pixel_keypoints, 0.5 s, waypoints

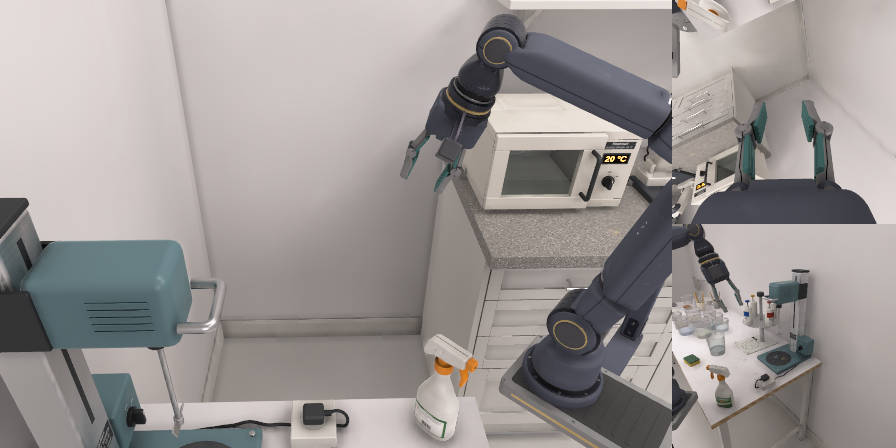R 134 -75 796, -28 63 73, -92 -40 -1, 44. Camera 1740, 0 -83 -56

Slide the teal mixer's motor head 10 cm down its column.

R547407378511520366477492347
